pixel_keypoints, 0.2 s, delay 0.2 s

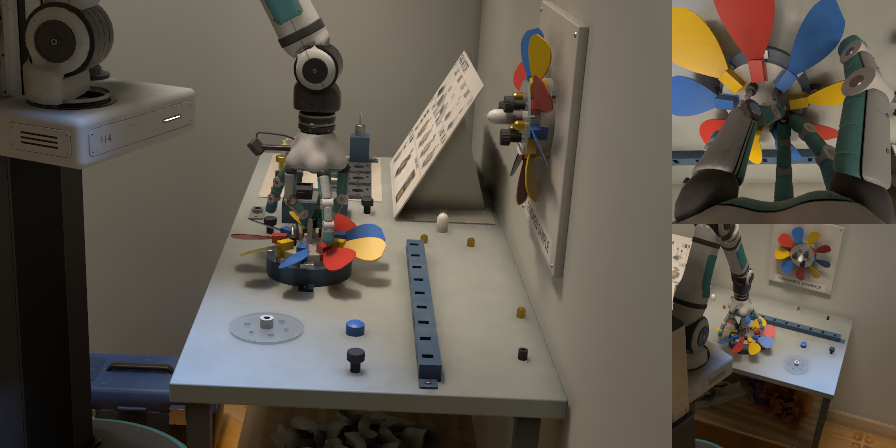R -36 -8 1741, -4 95 31, 84 -14 53, 7, tips 0 -12 146, 90 -29 145, 7 9 146, -7 9 146, -89 -29 145. Camera 614, 3 -95 -31

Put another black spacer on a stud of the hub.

R479389501472497502482494500t500509495i500500500m493493495r506492495l500500500
